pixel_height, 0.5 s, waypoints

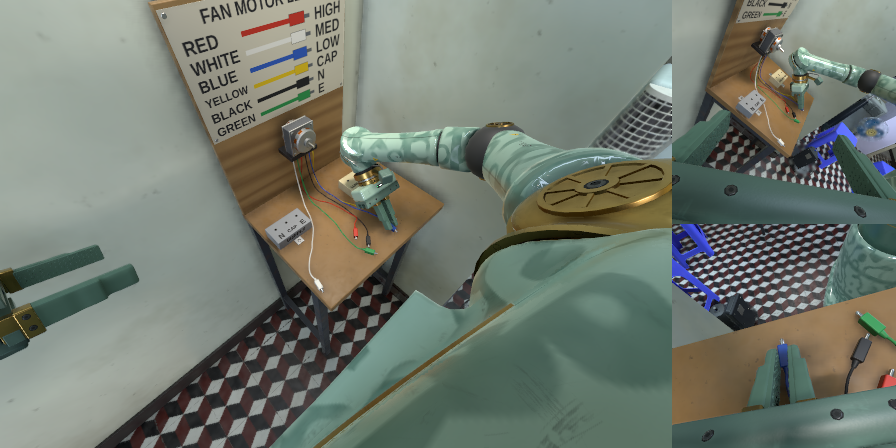R 140 540 409, 44 74 -51, -76 0 -65, 10. L -268 271 145, 57 38 73, 81 -38 -44, 110. Base. Camera 557, 0 80 60, 100 0 0

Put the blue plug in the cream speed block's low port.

R386202078538505526490 L103264285 B500500500
